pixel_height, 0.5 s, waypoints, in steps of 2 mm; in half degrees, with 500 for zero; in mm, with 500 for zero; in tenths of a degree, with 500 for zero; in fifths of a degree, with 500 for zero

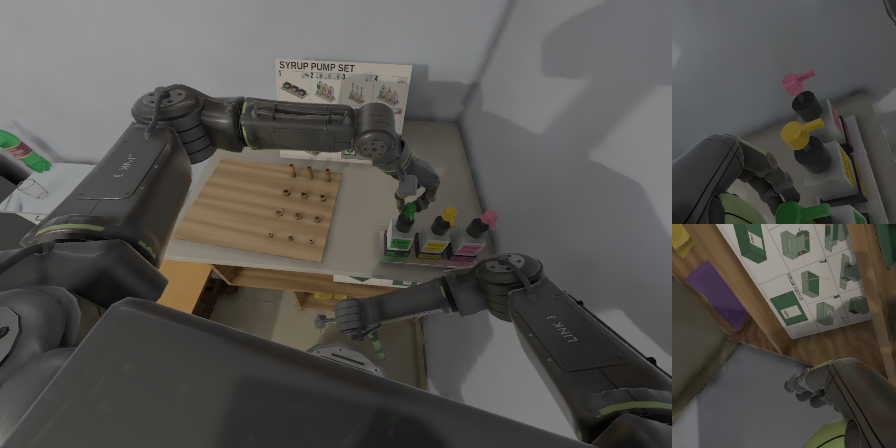R 135 732 118, 44 75 -50, 29 40 87, 96, tips 15 -12 123, 21 106 124, 4 106 125, -13 107 122, -28 104 102. L 166 436 335, 1 100 -5, -97 0 -25, 18, tips 15 -29 124, 23 -63 125, 7 -61 125, -10 -43 55, -22 -42 51. Base. Head 16 56. Camera 1419, 0 83 55, 100 0 0

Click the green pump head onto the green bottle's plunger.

R384335343t500500500i500500500r500500500 L410207491501501500486t500493498i500502500m499505498r500500500l500500500 B500500500 E501500
